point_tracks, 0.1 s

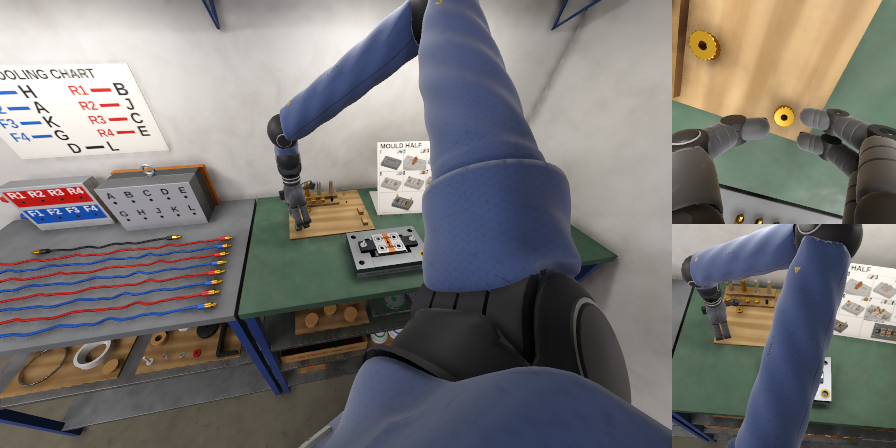R -148 -6 874, 1 77 64, 48 56 -68, 31, tips 0 -27 158, 15 26 160, -15 26 160. Base. Head -44 40. Camera 608, 0 -76 -65
0: (293.1, 195.4, 0.797)
1: (294.7, 217.9, 0.892)
2: (299.4, 225.1, 0.857)
3: (0.000, -0.027, 0.158)
4: (0.015, 0.026, 0.160)
5: (-0.015, 0.026, 0.160)
base: (0.000, 0.000, 0.000)
head: (-0.761, 0.699)

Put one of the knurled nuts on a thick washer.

0: (293.5, 196.7, 0.801)
1: (294.8, 218.8, 0.896)
2: (299.6, 226.1, 0.862)
head: (-0.760, 0.699)
